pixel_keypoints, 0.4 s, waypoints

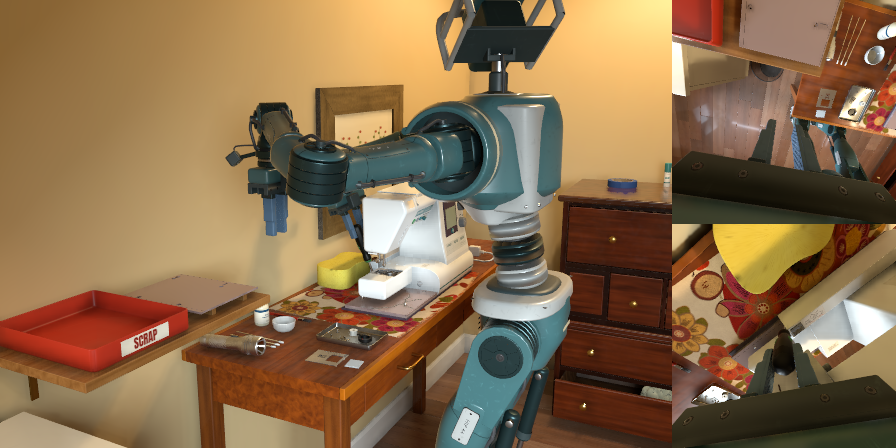R 62 23 1963, 34 93 17, 75 -37 55, 25. L -115 7 1324, 1 98 21, 51 -19 84, 23. Base. Camera 1382, -2 -98 -21

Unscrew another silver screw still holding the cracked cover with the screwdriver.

R508453500518512508524509492 L438412500 B500500500
